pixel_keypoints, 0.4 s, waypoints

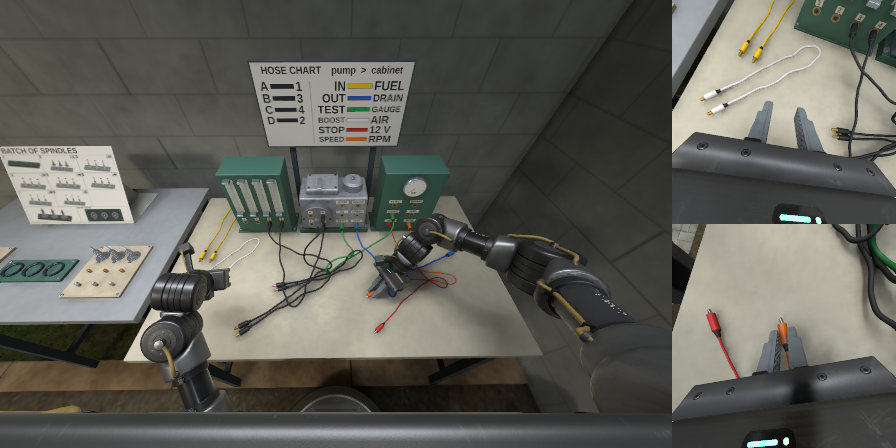R 125 224 741, -51 75 43, -46 -66 60, 11. L -342 146 646, -18 6 98, 98 -8 18, 31. Base. Head 0 48. Camera 717, 0 -67 -74

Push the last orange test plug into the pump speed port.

R565550447541589460538581452 L364586500 B500500500
